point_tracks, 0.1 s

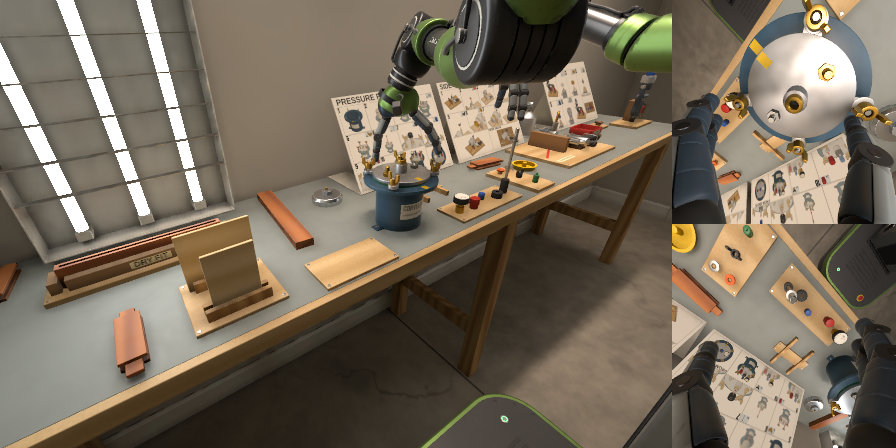R 453 -304 867, 3 87 50, -15 50 -85, 126, tips 0 -80 142, 12 79 144, -12 79 144. L 165 -172 776, 23 87 44, -93 7 36, 126, tips 0 75 146, 12 -74 147, -12 -74 146. Base. Camera 428, -4 -87 -50
0: (516.5, 57.7, 0.807)
1: (497.9, 103.2, 0.929)
2: (514.4, 114.2, 0.804)
3: (0.000, -0.080, 0.142)
4: (0.012, 0.079, 0.144)
5: (-0.012, 0.079, 0.144)
10: (396.9, 98.3, 0.724)
11: (374.6, 155.0, 0.803)
12: (436.6, 145.9, 0.750)
13: (0.000, 0.075, 0.146)
14: (0.012, -0.074, 0.147)
15: (-0.012, -0.074, 0.146)
base: (0.000, 0.000, 0.000)

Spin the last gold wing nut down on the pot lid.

0: (516.6, 57.7, 0.807)
1: (498.0, 103.1, 0.929)
2: (514.5, 114.2, 0.804)
10: (395.9, 100.2, 0.707)
11: (373.3, 158.0, 0.785)
12: (436.6, 148.7, 0.733)
13: (0.000, 0.075, 0.145)
14: (0.012, -0.074, 0.146)
15: (-0.012, -0.073, 0.147)
